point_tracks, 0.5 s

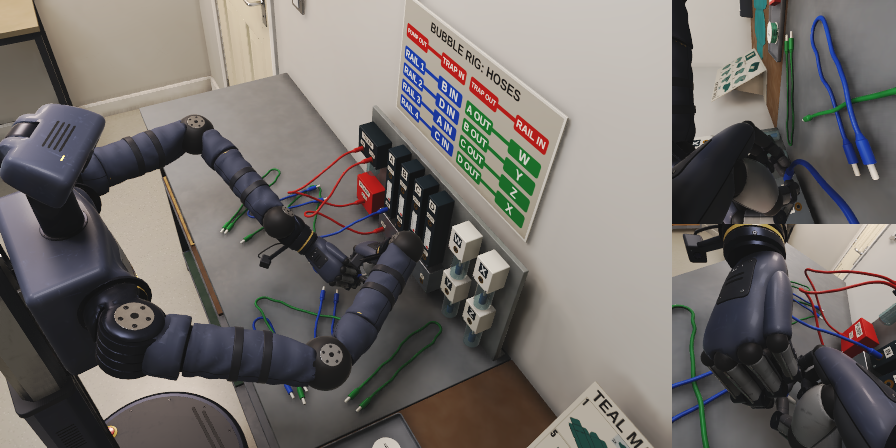R 59 130 1407, -14 74 66, -43 -64 64, 0, tips 19 36 106, 19 56 108, 7 45 63, -10 43 56, -22 42 51. L 38 125 1390, 68 26 69, -41 -65 64, 11, tips 15 -28 124, 15 -65 125, 7 -43 74, -10 -41 66, -21 -39 60. Base. Camera 1157, 0 -71 -71
0: (368.7, 241.3, 1.328)
1: (361.6, 280.5, 1.400)
2: (357.8, 274.6, 1.413)
3: (0.019, 0.036, 0.106)
4: (0.019, 0.056, 0.108)
5: (0.007, 0.045, 0.063)
6: (-0.010, 0.043, 0.056)
7: (-0.022, 0.042, 0.051)
10: (315.6, 265.4, 1.308)
11: (348.5, 271.3, 1.400)
12: (354.1, 280.7, 1.380)
13: (0.015, -0.028, 0.124)
14: (0.015, -0.065, 0.125)
15: (0.007, -0.043, 0.074)
16: (-0.010, -0.041, 0.066)
17: (-0.021, -0.039, 0.060)
base: (0.000, 0.000, 0.000)

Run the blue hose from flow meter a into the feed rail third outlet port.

0: (368.7, 241.3, 1.328)
1: (361.5, 280.6, 1.400)
2: (357.8, 274.7, 1.413)
3: (0.019, 0.049, 0.099)
4: (0.023, 0.040, 0.096)
6: (-0.011, 0.043, 0.056)
10: (315.9, 265.6, 1.308)
11: (349.5, 272.7, 1.398)
12: (353.8, 279.9, 1.383)
13: (0.015, -0.033, 0.124)
14: (0.015, -0.060, 0.125)
15: (0.006, -0.044, 0.074)
16: (-0.010, -0.040, 0.065)
17: (-0.021, -0.039, 0.059)
